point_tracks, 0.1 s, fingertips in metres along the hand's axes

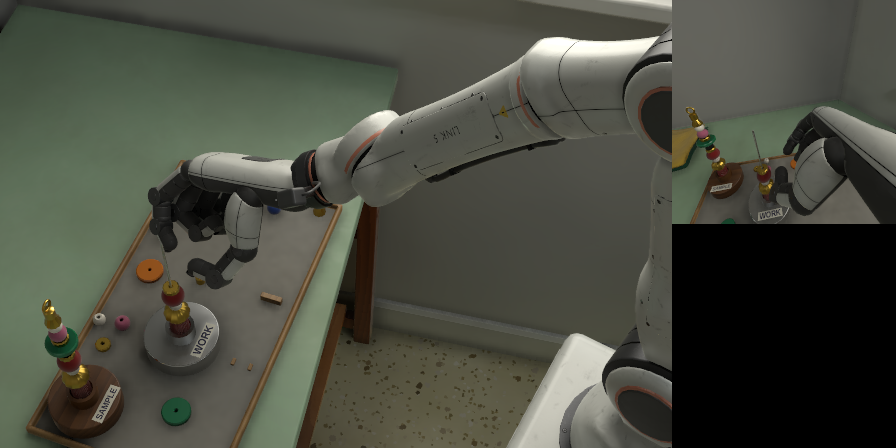R -186 46 1225, -51 77 38, -70 -63 33, 12, tips 24 43 155, 25 91 157, 9 62 105, -14 59 92, -30 54 83. Base. Camera 1144, 0 -59 -80
0: (226.2, 182.3, 1.179)
1: (187.5, 270.2, 1.219)
2: (169.9, 252.9, 1.230)
3 thumb: (0.024, 0.043, 0.155)
4 index: (0.025, 0.091, 0.157)
5 middle: (0.009, 0.062, 0.105)
6 ring: (-0.014, 0.059, 0.092)
7 little: (-0.030, 0.054, 0.083)
base: (0.000, 0.000, 0.000)

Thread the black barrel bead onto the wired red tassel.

0: (230.7, 173.9, 1.220)
1: (182.8, 254.7, 1.258)
2: (168.2, 236.1, 1.270)
3 thumb: (0.024, 0.042, 0.155)
4 index: (0.025, 0.090, 0.157)
7 little: (-0.030, 0.055, 0.084)
